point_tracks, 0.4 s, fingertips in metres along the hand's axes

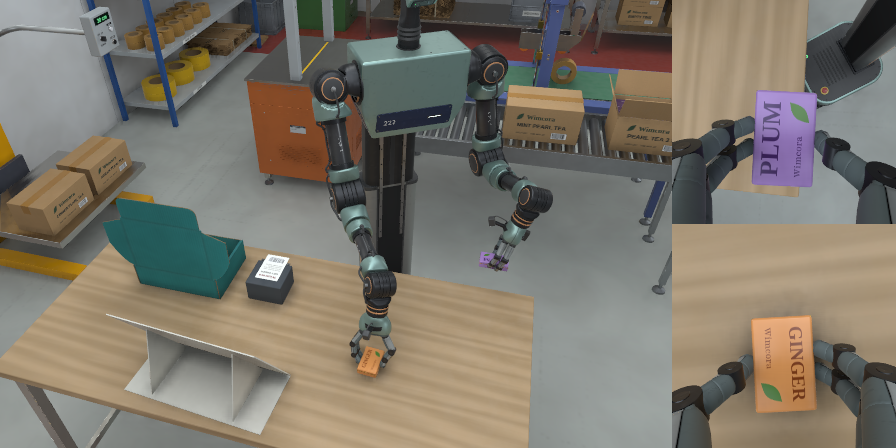R 98 379 1566, -8 93 35, -93 -20 30, 50, tips 0 -34 145, 12 33 147, -12 33 147. L 483 106 1691, -31 75 59, 29 -52 81, 50, tips 0 34 145, 12 -33 146, -12 -33 147. Base. Camera 1297, -4 -78 -62
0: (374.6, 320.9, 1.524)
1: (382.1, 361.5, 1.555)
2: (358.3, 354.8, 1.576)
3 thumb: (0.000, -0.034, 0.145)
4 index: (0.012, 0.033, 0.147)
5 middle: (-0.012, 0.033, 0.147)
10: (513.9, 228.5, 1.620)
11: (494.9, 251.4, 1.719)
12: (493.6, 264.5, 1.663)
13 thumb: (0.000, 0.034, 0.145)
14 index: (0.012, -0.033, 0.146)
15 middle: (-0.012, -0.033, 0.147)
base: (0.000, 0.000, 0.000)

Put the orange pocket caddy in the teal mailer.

0: (373.8, 303.0, 1.498)
1: (378.9, 344.0, 1.532)
2: (359.8, 338.8, 1.549)
3 thumb: (0.000, -0.024, 0.143)
4 index: (0.012, 0.024, 0.145)
5 middle: (-0.012, 0.024, 0.145)
10: (514.0, 228.4, 1.620)
11: (494.8, 252.6, 1.713)
12: (493.7, 263.0, 1.669)
13 thumb: (0.000, 0.023, 0.143)
14 index: (0.012, -0.025, 0.145)
15 middle: (-0.012, -0.023, 0.144)
